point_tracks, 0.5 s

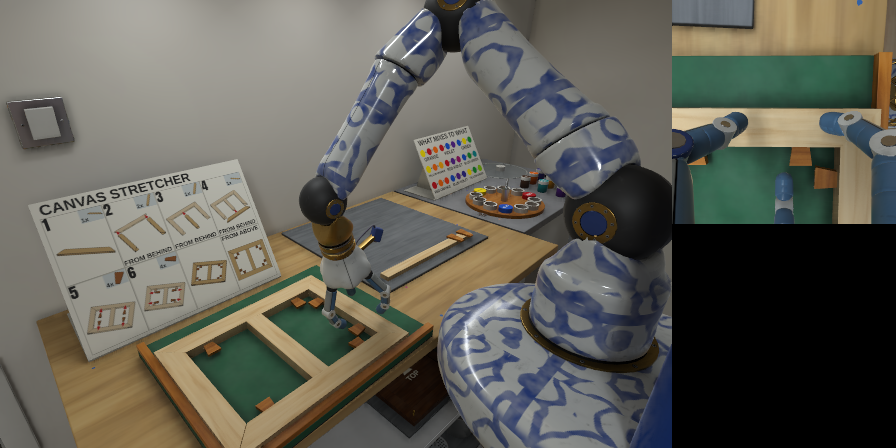R 41 156 773, 24 77 60, 25 55 -80, 72, tips 0 -44 146, 38 22 147, -38 22 147. Base. Camera 1325, -2 -91 -42
0: (341.9, 260.2, 0.701)
1: (349.7, 288.7, 0.809)
2: (363.6, 322.8, 0.736)
3: (0.000, -0.044, 0.146)
4: (0.038, 0.022, 0.147)
5: (-0.038, 0.022, 0.147)
base: (0.000, 0.000, 0.000)

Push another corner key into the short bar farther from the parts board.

0: (350.0, 272.5, 0.685)
1: (357.6, 299.5, 0.794)
2: (372.6, 335.6, 0.720)
4: (0.037, 0.022, 0.147)
